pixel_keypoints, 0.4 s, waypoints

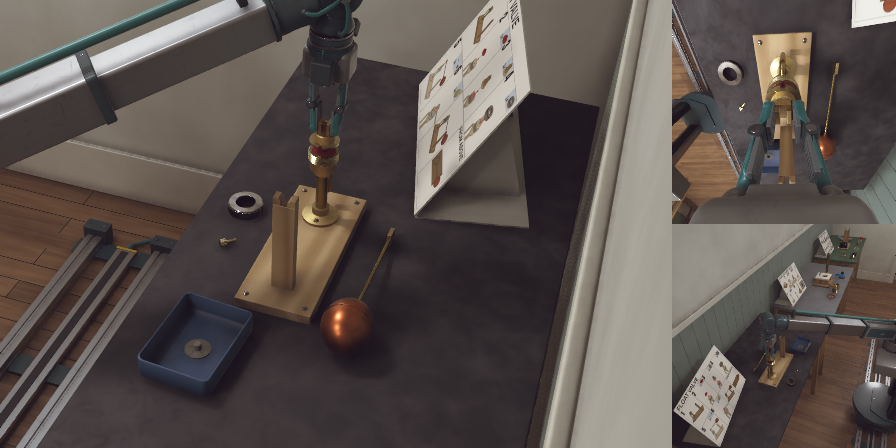R -15 -156 1610, -5 78 63, 95 23 -20, 19. Camera 1092, 5 -78 -63

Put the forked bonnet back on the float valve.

R493251503483351502495355504
